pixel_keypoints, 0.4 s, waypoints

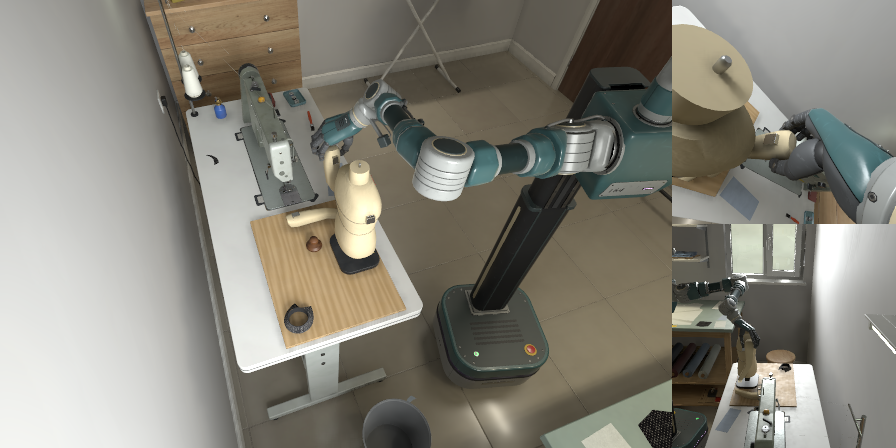R -5 -201 1174, -11 35 93, -96 19 -18, 46, tips 18 26 126, 24 84 127, 4 91 126, -12 90 122, -28 92 108. Base. Camera 1102, 1 -63 -78

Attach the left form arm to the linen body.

R511358499516389499498391505t501507499i499494500m500500500r500500500l500500500 B500500499
